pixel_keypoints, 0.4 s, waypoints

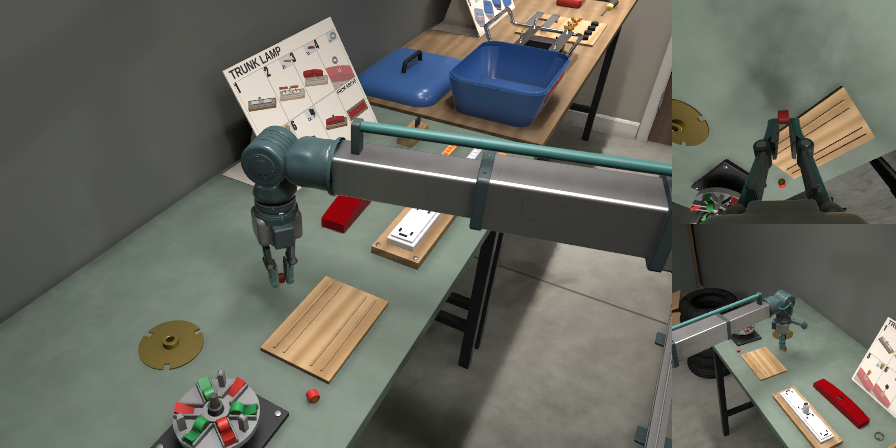R -93 86 973, 1 81 58, 94 -21 28, 13. Base. Camera 721, 0 -80 -60

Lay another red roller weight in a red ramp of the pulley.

R391503368402614363416600372 B500500500
